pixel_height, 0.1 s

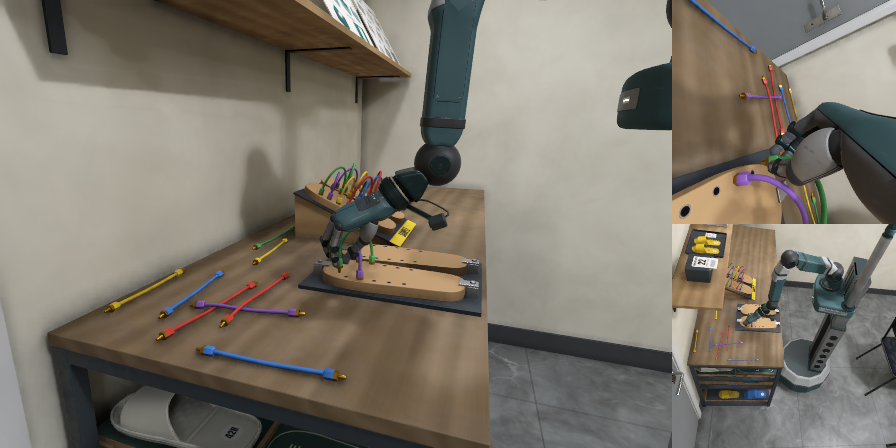R 12 239 694, -26 91 32, -94 -17 -30, 3, tips 16 38 124, 24 57 126, 6 56 125. Base. Camera 307, 0 25 97, 100 -1 0

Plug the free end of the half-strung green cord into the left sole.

R344261059500500501497t501510497i499495498m500495498 B500500500
